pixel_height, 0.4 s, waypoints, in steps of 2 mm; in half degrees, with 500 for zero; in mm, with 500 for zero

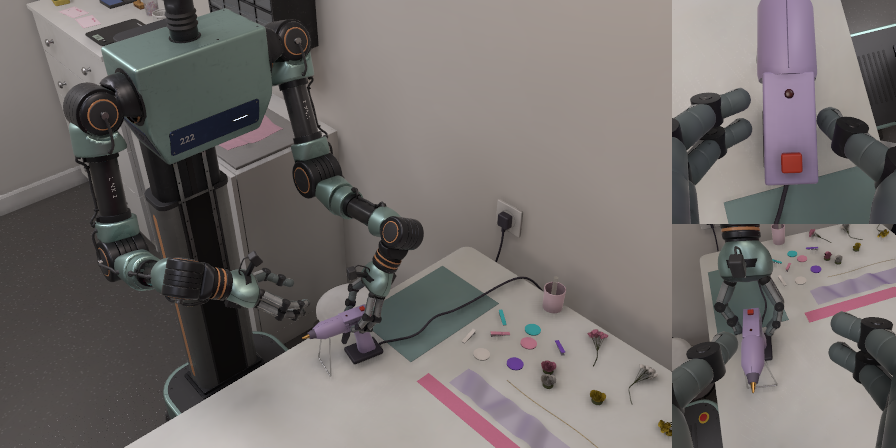R -143 990 1110, 81 49 31, 36 0 -93, 64, tips 0 -41 145, 12 40 146, -12 40 146. L -27 1167 1221, -48 86 -18, -36 0 93, 45, tips 0 32 145, 12 -31 147, -12 -30 146. Camera 2030, -3 59 80, 100 6 0

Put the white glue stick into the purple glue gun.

R293294520500500500501t500500500i500500500m500500500 L354315434500500500510t500506500i500495500m500494500
